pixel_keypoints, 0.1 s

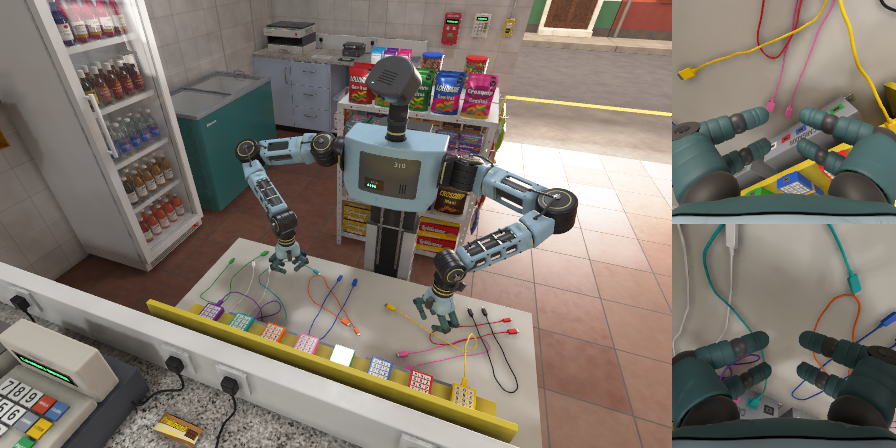R -168 167 1295, 0 80 60, 96 -16 21, 25, tips 19 -21 109, 19 21 109, -19 21 109, -19 -21 109. L 282 289 1040, -4 82 57, 51 51 -69, 25, tips 19 21 109, 19 -21 109, -19 -21 109, -19 21 110. Base. Camera 1013, 0 -80 -61

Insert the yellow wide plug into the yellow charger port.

R450529500447569500459565500t500500500i500500500m500500500r500500500 L585577554580629549577608558t500500500i500500500m500500500r500500500 B500500500
